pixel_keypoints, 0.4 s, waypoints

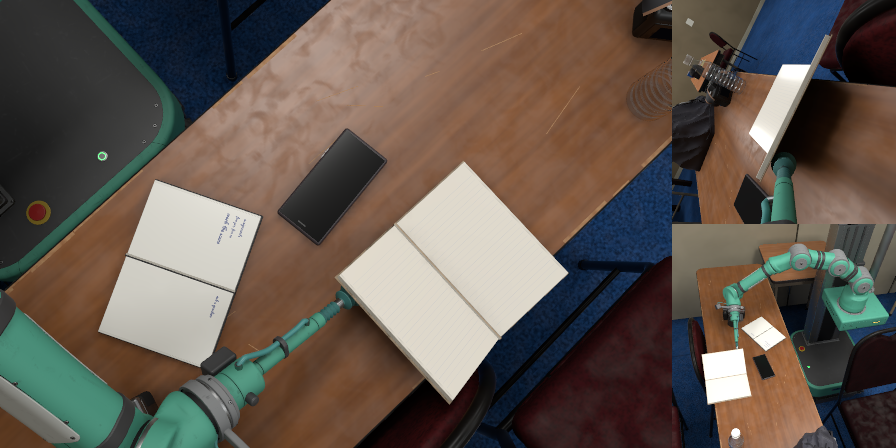R 18 86 841, 67 -47 57, 5 80 60, 40. Camera 898, 1 -10 -100

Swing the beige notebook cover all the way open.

R442687517504587543502645533
